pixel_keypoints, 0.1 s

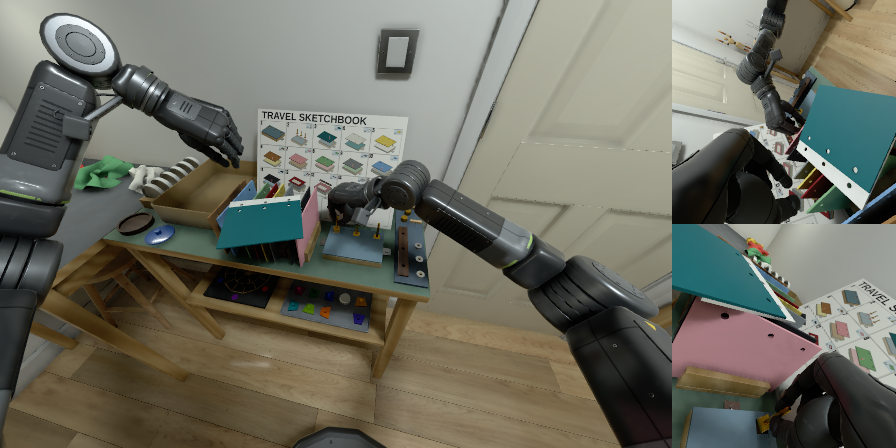R 5 -11 581, -17 59 79, -74 -60 29, 0, tips 15 38 124, 16 56 125, 7 44 70, -10 40 62, -22 39 56. L -220 -127 462, 10 38 92, -98 -13 16, 1, tips 15 -35 125, 16 -58 126, 7 -44 74, -10 -41 66, -22 -39 60. Base. Head 4 33. Camera 1259, -1 -73 -68

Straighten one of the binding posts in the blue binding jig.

R512447493505499497498487502t500501500i500498499m500500500r500500500l501500501 L353335499388406501399408498t500499500i500500500m500500500l500500500 B500500500
